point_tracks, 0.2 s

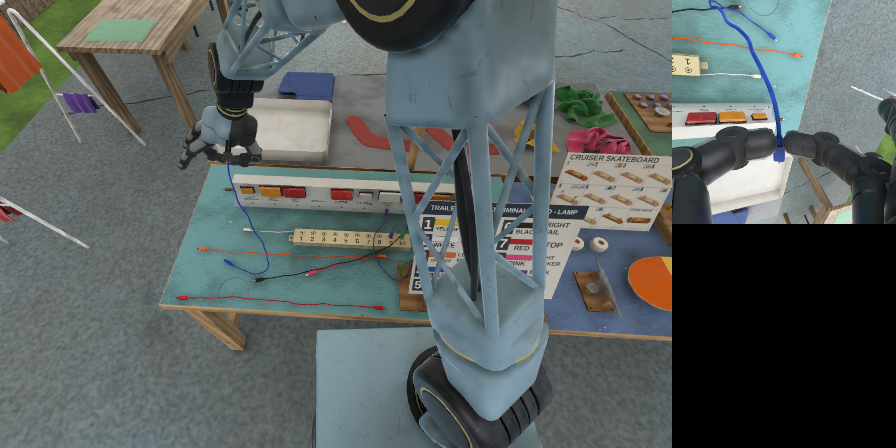R -273 -158 796, -35 43 83, -94 -13 -32, 4, tips 0 -18 158, 30 95 176, 0 9 161, -30 95 177. Base. Head -2 57. Camera 1910, 0 -55 -84
0: (229.0, 127.2, 0.696)
1: (230.7, 160.7, 0.800)
2: (220.6, 158.8, 0.793)
3: (0.000, -0.018, 0.158)
4: (0.030, 0.095, 0.176)
5: (0.000, 0.009, 0.161)
6: (-0.030, 0.095, 0.177)
base: (0.000, 0.000, 0.000)
head: (-0.028, 0.988)

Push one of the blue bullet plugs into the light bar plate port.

0: (257.1, 146.1, 0.736)
1: (253.2, 171.2, 0.844)
2: (245.4, 169.3, 0.837)
3: (0.000, -0.008, 0.152)
5: (0.000, -0.007, 0.150)
6: (-0.030, 0.094, 0.176)
head: (-0.029, 0.987)
